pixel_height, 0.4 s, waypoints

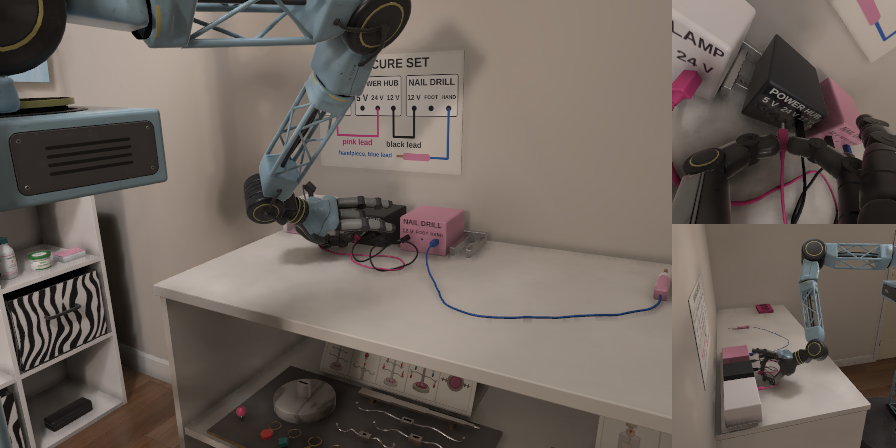R 39 380 1247, 73 47 50, 68 -59 -44, 6, tips 0 -17 158, 30 101 174, 0 13 161, -30 93 176. Base. Camera 420, -1 27 96, 100 4 0

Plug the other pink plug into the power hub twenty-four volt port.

R358233040501501500494t500508495i500495502m500486493r500500500 B500500500
